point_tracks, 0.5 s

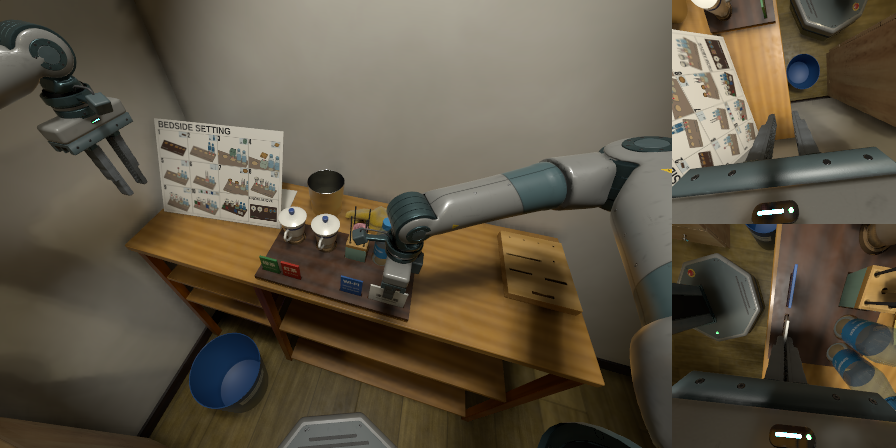R 127 163 644, 0 67 74, 30 -71 64, 3. L -455 -90 597, 0 67 74, -30 71 -64, 30. Base. Camera 661, 0 -67 -74
0: (396.3, 262.8, 0.555)
1: (386.9, 294.8, 0.637)
2: (388.5, 286.6, 0.651)
10: (96.1, 133.5, 0.508)
11: (122.6, 189.8, 0.581)
12: (140.1, 176.2, 0.613)
base: (0.000, 0.000, 0.000)

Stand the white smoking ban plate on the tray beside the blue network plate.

0: (396.0, 264.3, 0.559)
1: (386.8, 295.4, 0.642)
2: (388.2, 288.2, 0.655)
10: (96.2, 133.5, 0.508)
11: (122.7, 189.8, 0.581)
12: (140.1, 176.2, 0.613)
